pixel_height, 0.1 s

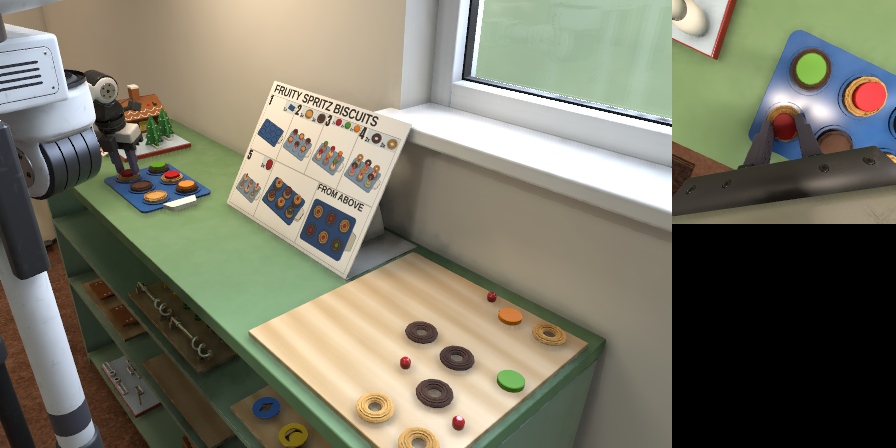R -521 524 1299, 4 97 24, 98 1 -21, 31. Camera 560, 0 46 89, 100 0 0

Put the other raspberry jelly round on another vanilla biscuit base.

R126168036500500500515
